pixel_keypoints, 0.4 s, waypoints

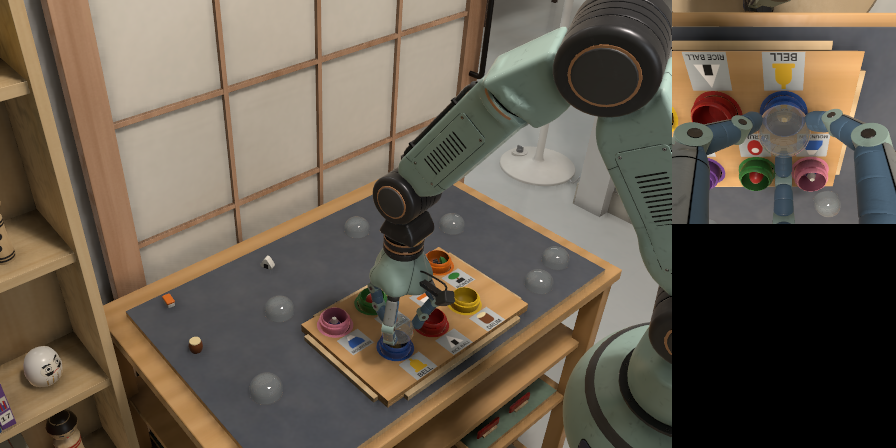R 98 159 1116, -1 81 58, -99 10 -14, 44, tips 0 -31 146, 27 15 146, -25 14 146. Base. Camera 861, 0 -81 -58

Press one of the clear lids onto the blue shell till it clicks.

R562572509572655508543659510t500510497i487493495m512492495
